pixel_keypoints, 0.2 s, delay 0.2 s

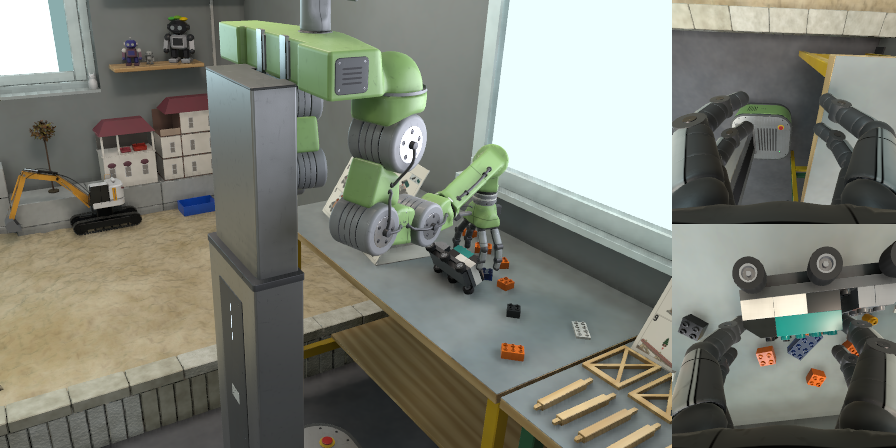R 361 80 1592, -4 91 41, -38 -39 84, 91, tips 19 -45 151, 18 62 147, -18 64 147, -18 -64 147. L -241 -66 1983, -2 92 40, 86 -19 47, 72, tips 18 44 147, 18 -44 146, -18 -43 147, -18 43 147. Base. Camera 798, 2 -92 -40

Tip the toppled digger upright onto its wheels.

R626485483640558495619532487t500513499i501482502m500500500r500500500 L424415500437465499413472501t500500500i500500500m500500500r500500500 B500500500
